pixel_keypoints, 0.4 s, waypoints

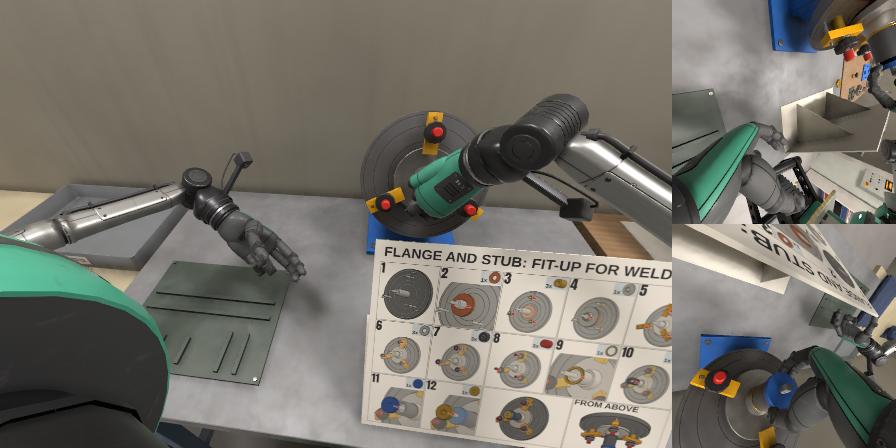R 174 -62 498, 16 -28 95, -66 68 31, 47, tips 15 16 124, 24 78 125, 6 79 125, -10 42 56, -22 42 51. L -92 68 486, 55 50 -67, -51 -44 -74, 75, tips 15 -2 124, 23 -92 126, 6 -91 125, -10 -40 66, -22 -39 60. Base. Head 28 40. Camera 538, -2 -74 -67

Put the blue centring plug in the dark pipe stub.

R612465523609428523586460513t502526494i499487498m500486497r500500500l500500500 L419504499424543495462573503t500499500i500500500m500500500r500500500l500500500 B500500500
